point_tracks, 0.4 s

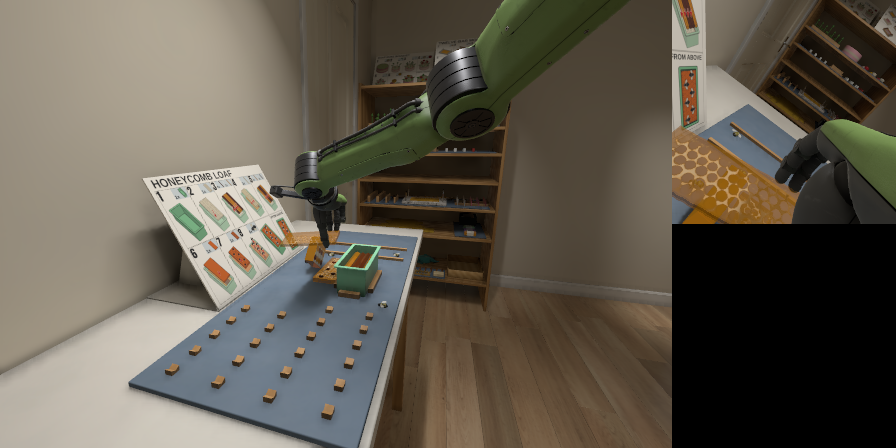R -15 25 775, 9 86 50, 25 -50 83, 52, tips 14 13 124, 24 80 125, 7 80 125, -10 43 56. Base. Camera 330, -1 -97 -25
0: (323.6, 188.1, 0.716)
1: (324.7, 241.3, 0.745)
2: (332.5, 225.7, 0.805)
3: (0.014, 0.013, 0.124)
4: (0.024, 0.080, 0.125)
5: (0.007, 0.080, 0.125)
6: (-0.010, 0.043, 0.056)
base: (0.000, 0.000, 0.000)

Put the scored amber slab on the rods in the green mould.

0: (334.2, 176.8, 0.756)
1: (334.7, 223.8, 0.807)
2: (332.2, 210.7, 0.852)
3: (0.016, 0.031, 0.121)
4: (0.023, 0.071, 0.124)
5: (0.006, 0.071, 0.123)
6: (-0.010, 0.042, 0.057)
